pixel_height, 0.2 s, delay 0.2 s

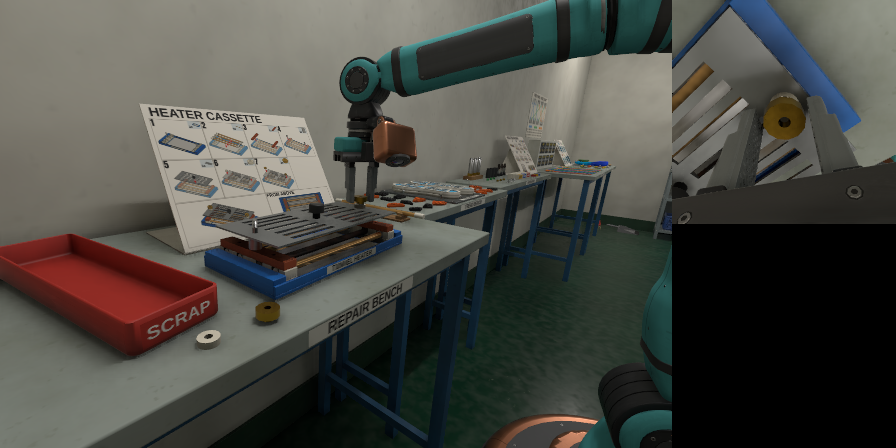R 56 121 706, 0 100 0, 92 0 39, 36. Camera 217, 1 25 97, 100 -3 0

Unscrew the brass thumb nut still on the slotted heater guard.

R359196096500616499500
